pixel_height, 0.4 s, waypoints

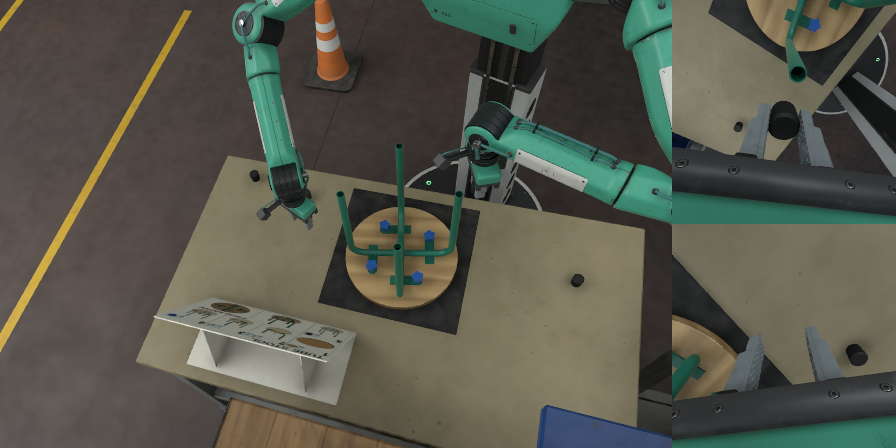R -250 1316 748, 1 100 0, -75 1 66, 43. L 187 1056 661, 1 100 1, -10 -1 100, 27. Base. Camera 1431, -10 87 48, 99 12 0

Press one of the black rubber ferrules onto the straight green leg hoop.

R301219115 L459181390500504501490 B500500500
